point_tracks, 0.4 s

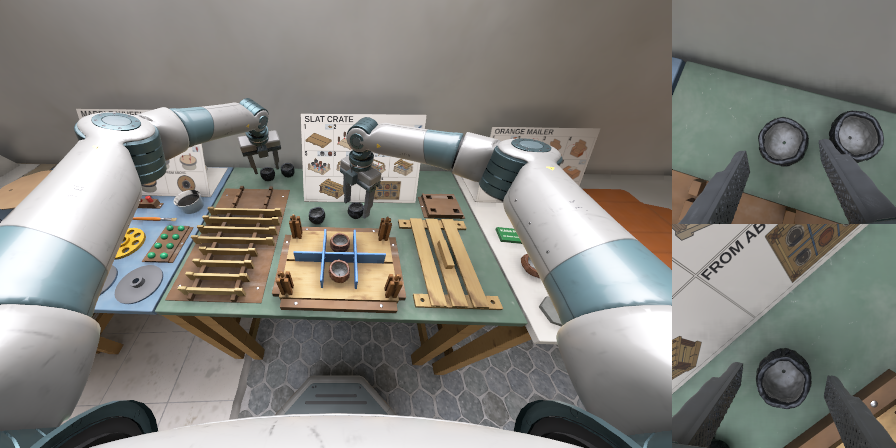R 71 -61 776, 0 66 76, 64 58 -50, 84. L -275 -222 883, -14 35 93, 93 -28 25, 72. Base. Head 0 49. Camera 586, 0 -66 -75
0: (358.3, 177.4, 0.685)
1: (345.5, 197.6, 0.802)
2: (366.2, 213.8, 0.750)
10: (260.1, 146.5, 0.772)
11: (276.8, 164.2, 0.895)
12: (253.4, 169.4, 0.872)
base: (0.000, 0.000, 0.000)
head: (0.000, 0.850)

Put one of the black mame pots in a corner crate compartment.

0: (357.7, 182.0, 0.698)
1: (345.2, 201.2, 0.815)
2: (365.5, 217.3, 0.763)
10: (260.0, 146.5, 0.772)
11: (276.7, 164.2, 0.895)
12: (253.4, 169.4, 0.872)
